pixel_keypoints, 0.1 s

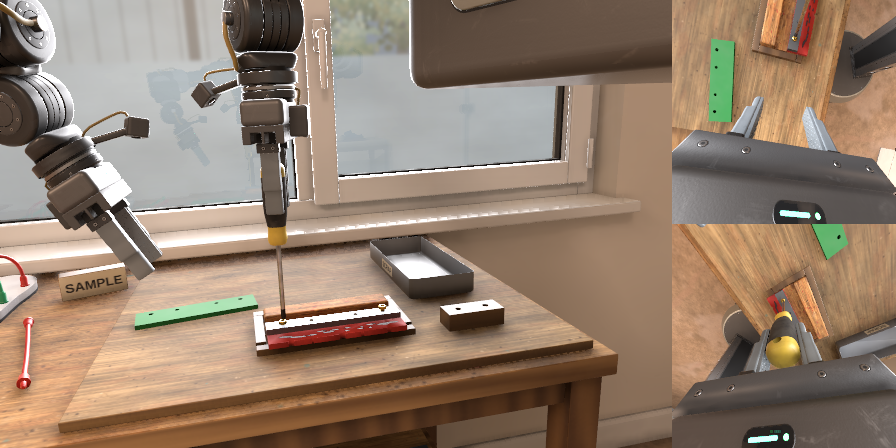R -72 -28 598, 5 97 23, 6 -23 97, 33. L -229 42 585, 52 81 29, 20 21 -96, 56. Camera 1048, -5 -97 -23

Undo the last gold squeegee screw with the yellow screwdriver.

R432319500437470527444465474 L244427500
